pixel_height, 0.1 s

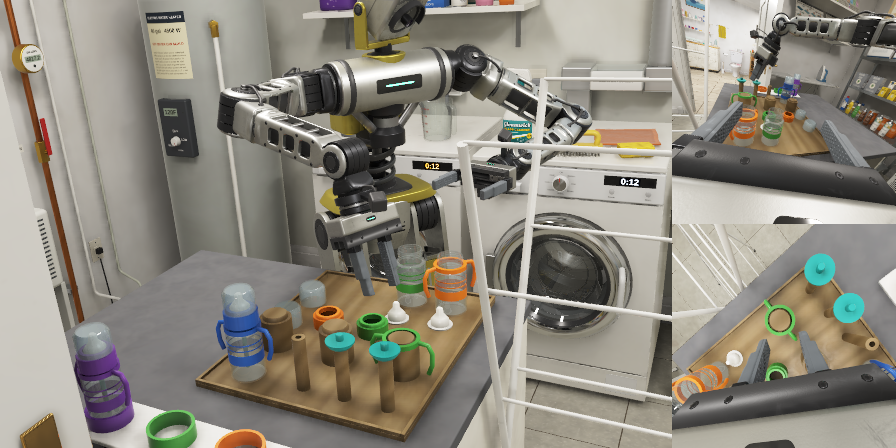R 34 494 1016, 20 94 -28, -81 0 -58, 42. L 221 460 1361, -72 1 -70, -70 0 72, 110. Base. Camera 655, -3 36 93, 100 8 0

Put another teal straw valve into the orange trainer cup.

R357296163490511495493 L460188196500500500501 B500500500
